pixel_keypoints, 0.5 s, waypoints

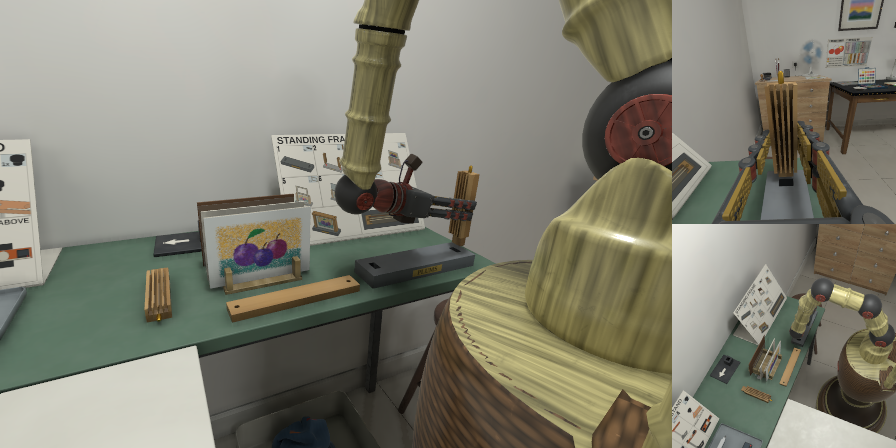R 280 -40 835, 87 7 48, 44 33 -84, 39. Base. Camera 1163, 3 -94 -35

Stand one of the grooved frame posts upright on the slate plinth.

R579465501611468496627478507 B500500500
